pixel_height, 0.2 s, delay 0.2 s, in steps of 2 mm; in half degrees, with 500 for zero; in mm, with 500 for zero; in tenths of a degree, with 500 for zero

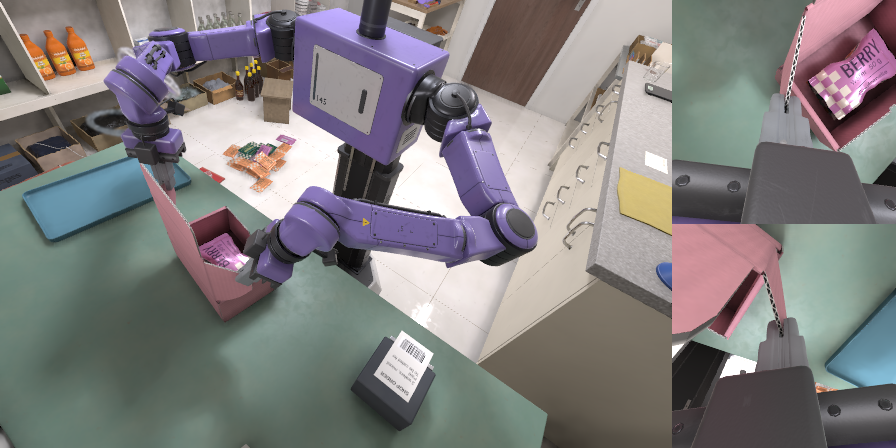R -304 502 523, 0 100 -5, -100 0 3, 2. L -94 504 304, -55 84 3, 4 0 100, 2. Base. Camera 1502, 10 74 66, 99 -14 0

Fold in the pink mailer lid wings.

R171186500499542500498 L240266499500458500498 B500500500
